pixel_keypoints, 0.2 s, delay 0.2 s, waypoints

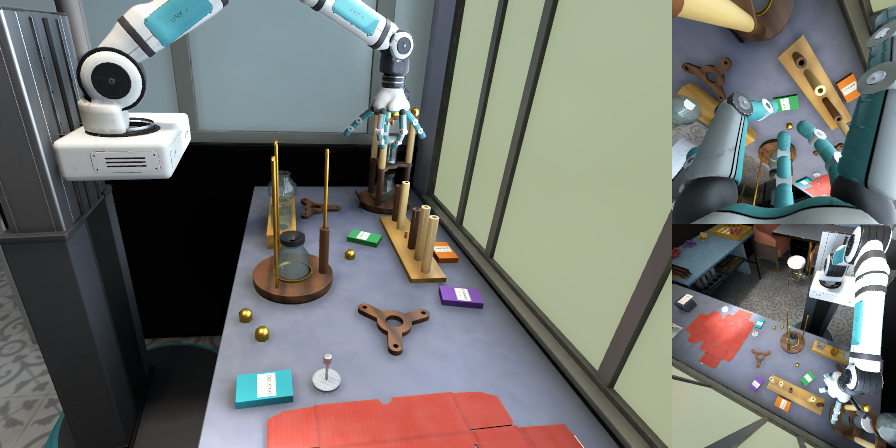R 145 -234 1103, -4 90 43, 7 43 -90, 35, tips 0 -26 147, 112 -36 130, 15 21 147, -15 20 147, -112 -36 129. Base. Camera 531, 4 -90 -43

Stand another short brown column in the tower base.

R556316505550377501552383508t500501500i500500500m500499500r500500500l500499500 B500500500
